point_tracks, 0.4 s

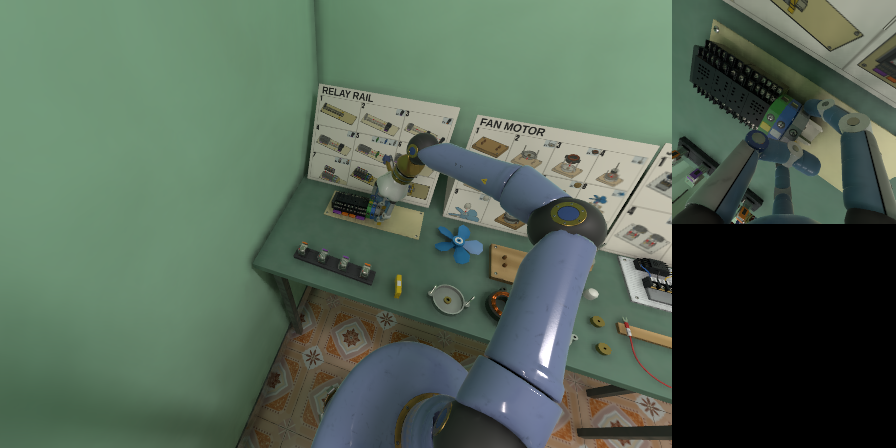R 123 -52 860, -32 49 81, 88 47 7, 52, tips 0 28 103, 34 15 149, -33 16 149. Base. Head 20 53. Camera 687, 0 -60 -80
0: (394.3, 182.2, 0.763)
1: (364.7, 200.5, 0.858)
2: (385.1, 211.5, 0.863)
3: (0.000, 0.028, 0.103)
4: (0.034, 0.015, 0.149)
5: (-0.033, 0.016, 0.149)
base: (0.000, 0.000, 0.000)
head: (0.352, 0.921)

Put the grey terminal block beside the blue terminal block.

0: (393.1, 182.1, 0.764)
1: (365.8, 201.5, 0.859)
2: (382.1, 210.2, 0.863)
4: (0.032, 0.017, 0.148)
5: (-0.032, 0.018, 0.148)
